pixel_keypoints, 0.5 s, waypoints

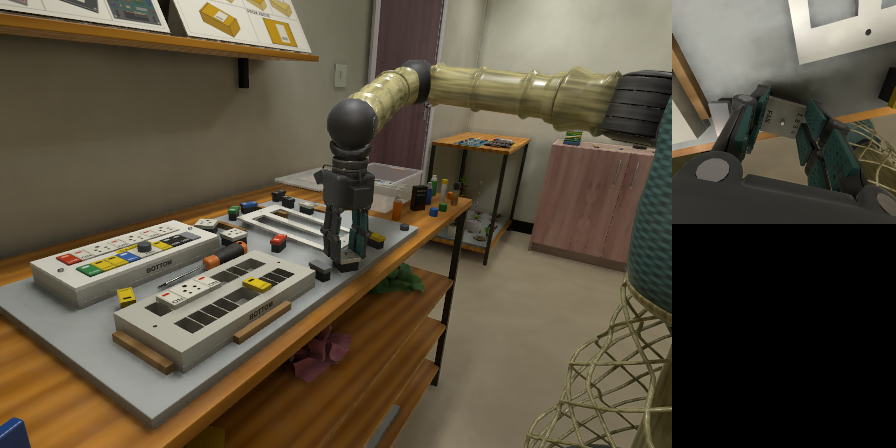R 17 45 768, -5 94 34, 89 -12 45, 41. Base. Camera 1138, 5 -94 -34

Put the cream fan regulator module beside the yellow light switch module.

R511437496497531499519525494 B500500500
